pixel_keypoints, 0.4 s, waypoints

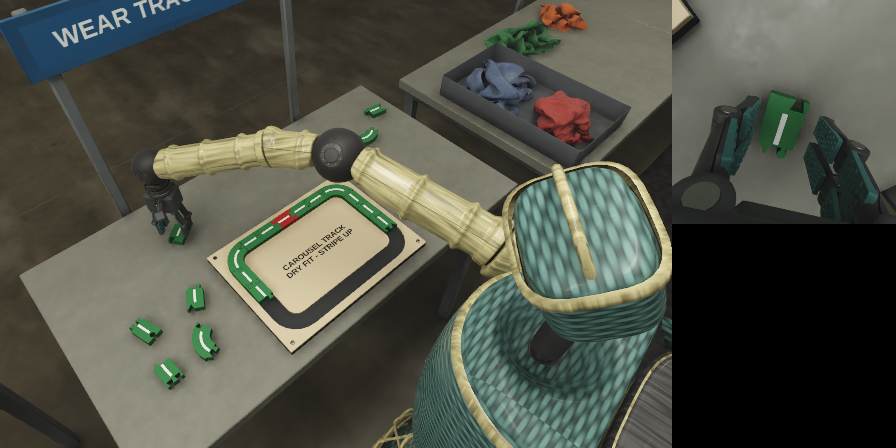R -453 5 1333, 0 63 78, -99 -10 8, 57. Base. Camera 1090, 0 -63 -78

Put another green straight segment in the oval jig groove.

R330469515 B500500500
